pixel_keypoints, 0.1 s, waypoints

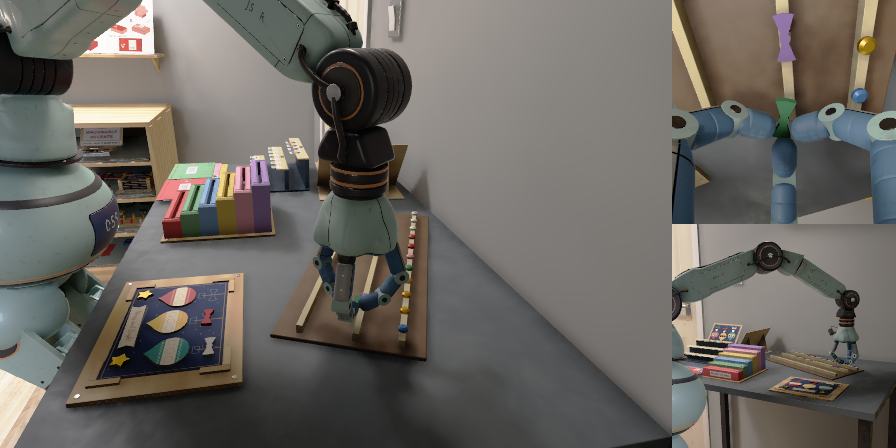R 21 102 496, -2 92 40, 68 31 -66, 11, tips 0 -15 133, 11 8 133, -9 6 131. Base. Camera 336, 2 -92 -40

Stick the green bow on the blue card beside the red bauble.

R505465504499599499506612508t500503499i498497498m500500500 B500500500
